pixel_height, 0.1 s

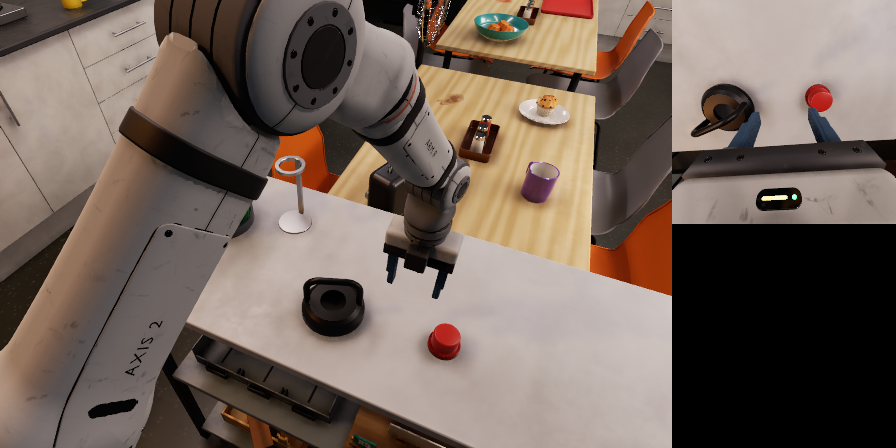R 135 578 453, -1 100 -1, 92 1 -40, 69. Camera 705, 0 70 72, 100 0 0

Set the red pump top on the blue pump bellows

R436303105500500500500
